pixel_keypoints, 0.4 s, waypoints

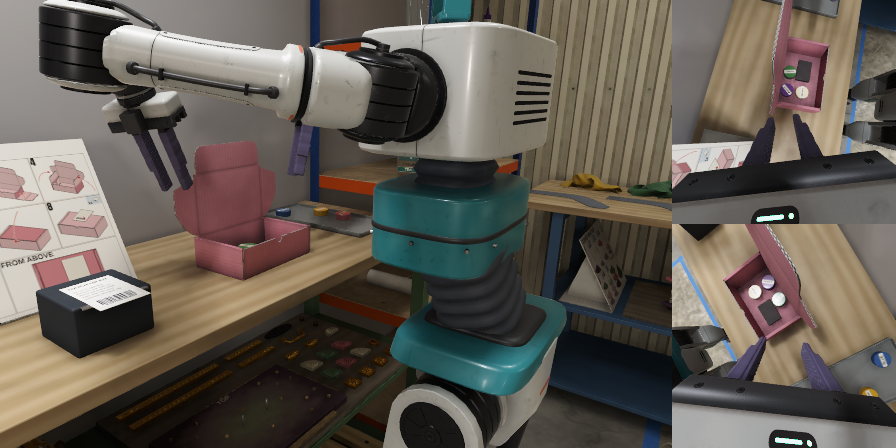R -95 -127 1163, -18 98 3, -27 -8 96, 66. L -302 -78 924, 20 80 56, 95 -3 -30, 34. Base. Camera 361, 1 -97 -26

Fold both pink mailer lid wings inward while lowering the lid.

R456334533452404540438403501 L308343513347426512327426520
